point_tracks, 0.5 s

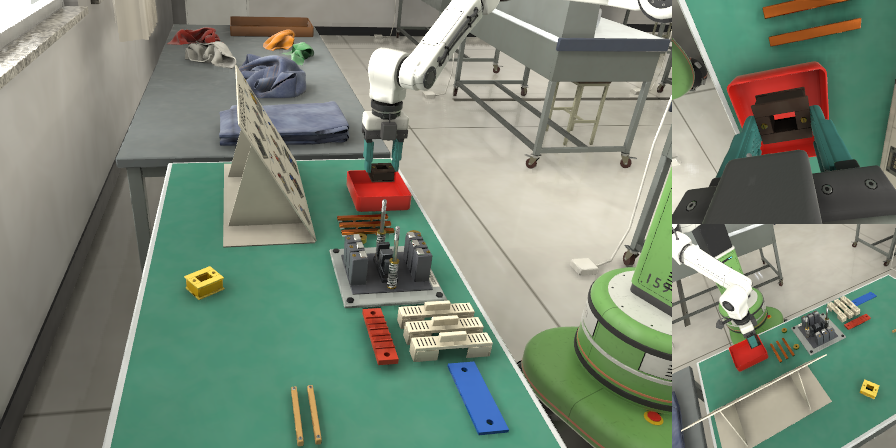R 105 -135 1342, -4 87 49, -99 4 -15, 54. Base. Camera 639, 4 -87 -49
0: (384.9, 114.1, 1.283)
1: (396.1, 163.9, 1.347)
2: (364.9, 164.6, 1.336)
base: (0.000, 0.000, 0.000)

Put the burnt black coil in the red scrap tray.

0: (383.7, 114.6, 1.326)
1: (392.4, 162.8, 1.390)
2: (366.3, 163.4, 1.380)
